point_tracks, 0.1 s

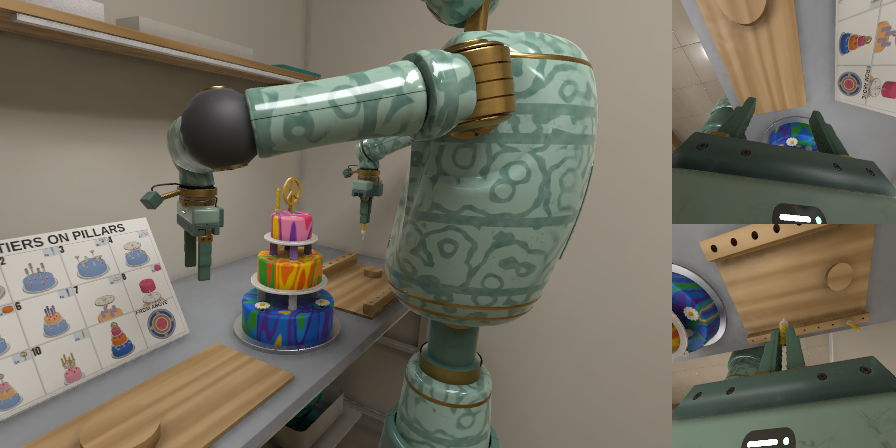R 88 -15 1266, -6 98 21, 51 -15 85, 8. L -262 81 781, -7 98 20, -56 -21 80, 76. Base. Camera 1292, 6 -98 -21
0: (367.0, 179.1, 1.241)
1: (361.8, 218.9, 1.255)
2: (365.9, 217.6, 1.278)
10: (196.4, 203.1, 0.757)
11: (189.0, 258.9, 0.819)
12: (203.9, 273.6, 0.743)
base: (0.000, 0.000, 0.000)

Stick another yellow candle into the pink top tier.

0: (354.5, 169.9, 1.217)
1: (349.9, 210.4, 1.234)
2: (353.0, 209.6, 1.251)
10: (196.2, 203.2, 0.757)
11: (188.9, 258.9, 0.819)
12: (203.8, 273.7, 0.743)
